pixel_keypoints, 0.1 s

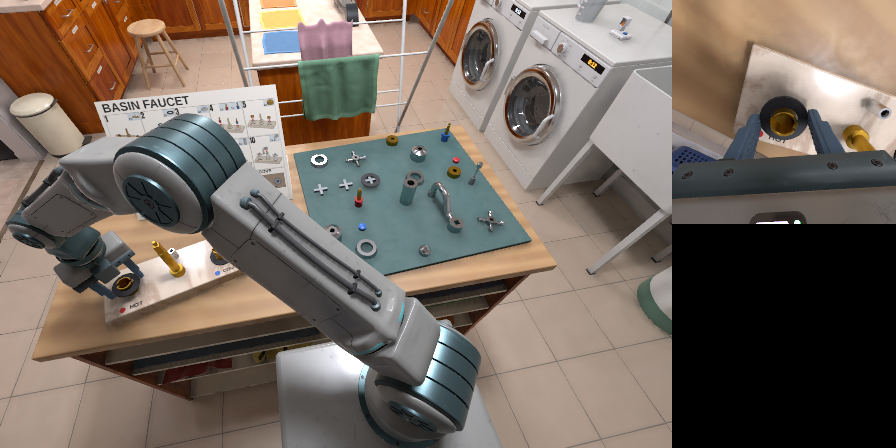R -456 126 672, -1 59 81, 64 -62 45, 54. Base. Camera 682, 0 -59 -80

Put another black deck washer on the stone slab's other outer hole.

R255547509276603511303572504 B500500500
